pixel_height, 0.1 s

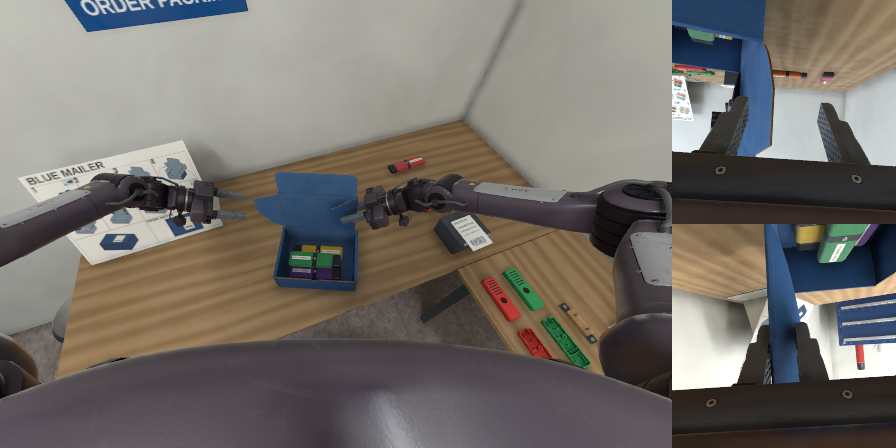R 28 585 400, -87 50 5, -6 0 -100, 18. L -274 571 422, 84 50 21, -25 0 97, 59. Base. Head 0 57. Camera 756, 0 84 54, 100 0 0

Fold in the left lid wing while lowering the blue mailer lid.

R345214170500500500497 L244194189500493500500 B500500500
